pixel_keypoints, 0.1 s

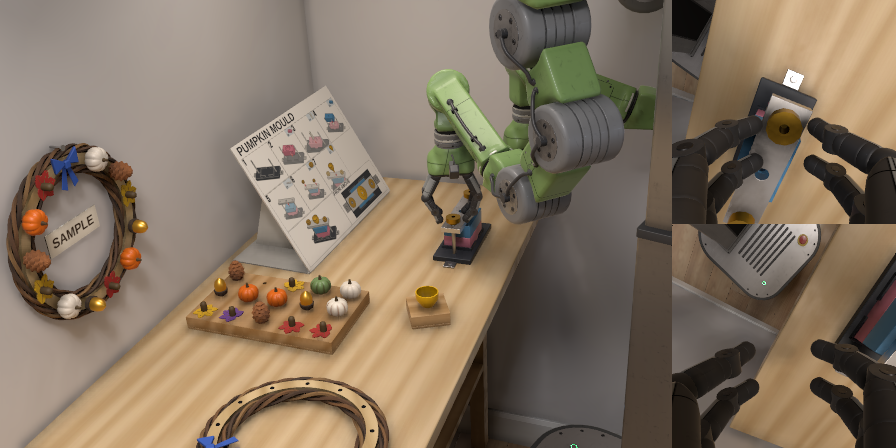R 401 -80 1692, 10 89 44, -99 13 -4, 46, tips 18 -31 147, 18 31 147, -18 31 146, -18 -31 147. L 236 -23 1633, 10 90 44, -99 6 10, 37, tips 18 27 147, 18 -26 146, -18 -26 147, -18 26 146. Base. Camera 818, -9 -89 -44

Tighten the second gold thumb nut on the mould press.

R689362500704439500672445500t500500500i500500500m500500500r500500500 L608401499599488492621478507t500500500i500500500m500501499r500500500 B500500500
